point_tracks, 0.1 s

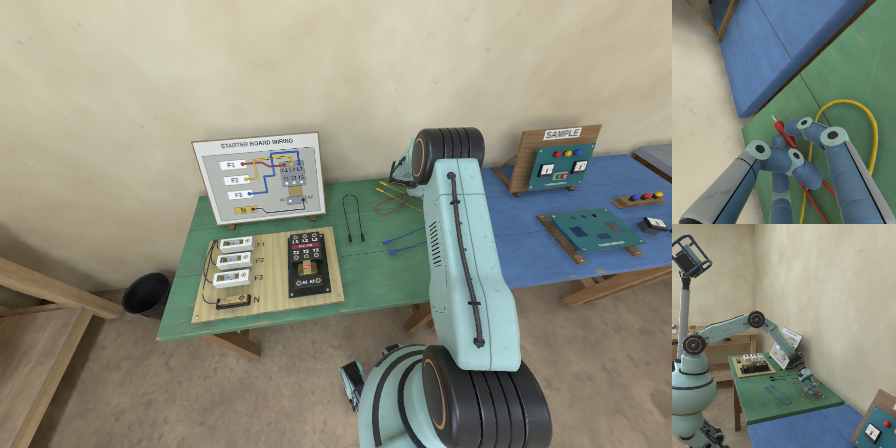R 384 -140 948, 65 12 75, -59 70 40, 17, tips 0 28 101, 11 3 145, -10 -1 143. Base. Head -20 53. Camera 718, 0 -60 -80
0: (414.8, 182.7, 0.858)
1: (429.0, 186.6, 0.941)
2: (422.5, 193.1, 0.956)
3: (0.000, 0.028, 0.101)
4: (0.011, 0.003, 0.145)
5: (-0.010, -0.001, 0.143)
base: (0.000, 0.000, 0.000)
head: (-0.345, 0.927)

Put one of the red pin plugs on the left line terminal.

0: (414.5, 180.6, 0.837)
1: (425.7, 186.2, 0.928)
2: (422.0, 190.4, 0.935)
4: (-0.004, -0.001, 0.137)
5: (0.002, 0.001, 0.138)
